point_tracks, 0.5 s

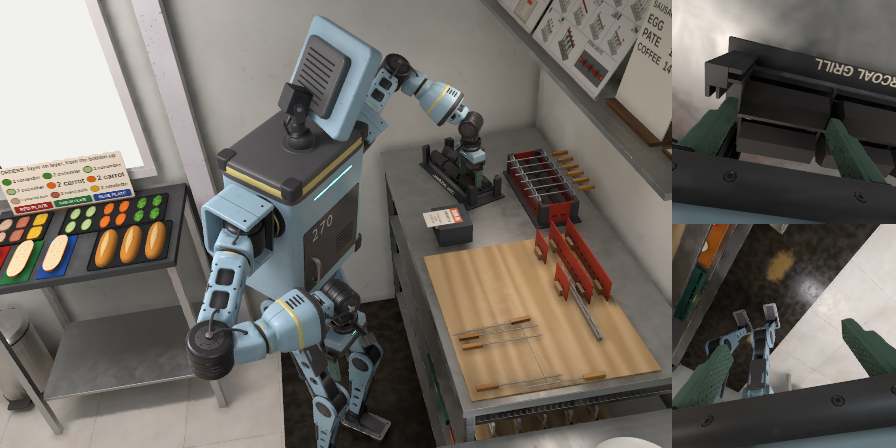R 34 331 1546, 12 78 61, -56 56 -61, 110. L 469 -163 2193, 12 78 61, -38 -53 76, 88. Base. Camera 1337, -12 -79 -61
0: (343.6, 324.1, 1.473)
1: (362.9, 339.8, 1.586)
2: (334.2, 376.3, 1.507)
10: (469.7, 146.9, 2.120)
11: (461.1, 169.1, 2.234)
12: (478.0, 183.9, 2.152)
base: (0.000, 0.000, 0.000)

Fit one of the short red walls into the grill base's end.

0: (343.3, 324.1, 1.473)
1: (362.7, 339.8, 1.586)
2: (333.9, 376.3, 1.506)
10: (478.8, 135.2, 2.035)
11: (469.0, 160.7, 2.141)
12: (487.8, 171.7, 2.076)
